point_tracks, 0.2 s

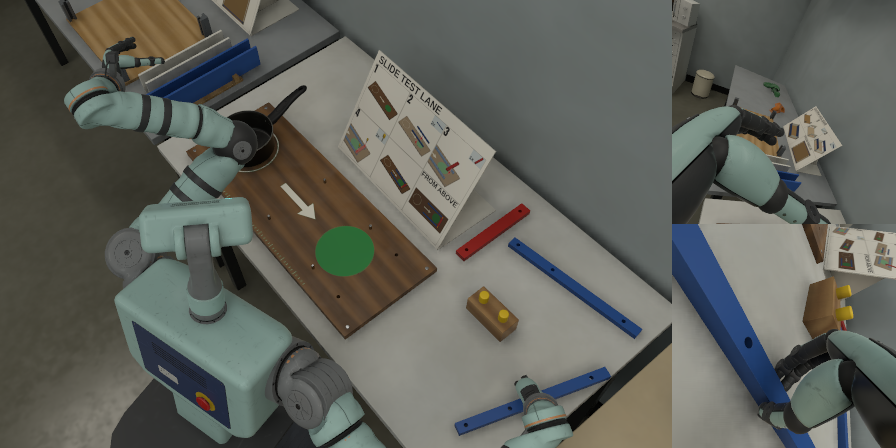R 415 368 1432, 42 40 81, -32 -77 54, 20, tips 12 22 104, 20 54 106, 6 55 105. L -381 -344 1357, 70 -41 59, 71 50 -50, 81, tips 13 10 103, 18 -89 104, 3 -89 105. Base. Camera 2259, -8 -55 -83
0: (520.8, 386.4, 1.335)
1: (536.8, 406.6, 1.421)
2: (527.7, 389.4, 1.443)
3: (0.012, 0.022, 0.104)
4: (0.020, 0.054, 0.106)
5: (0.006, 0.055, 0.105)
10: (89.2, 67.4, 1.287)
11: (158.6, 60.1, 1.332)
12: (129.7, 41.5, 1.382)
13: (0.013, 0.010, 0.103)
14: (0.018, -0.089, 0.104)
15: (0.003, -0.089, 0.105)
base: (0.000, 0.000, 0.000)

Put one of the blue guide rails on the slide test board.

0: (521.5, 385.2, 1.328)
1: (535.8, 402.2, 1.419)
2: (530.1, 391.5, 1.432)
3: (0.014, 0.032, 0.102)
4: (0.019, 0.047, 0.104)
5: (0.005, 0.051, 0.104)
10: (89.1, 67.5, 1.287)
11: (158.6, 60.1, 1.332)
12: (129.7, 41.5, 1.382)
base: (0.000, 0.000, 0.001)
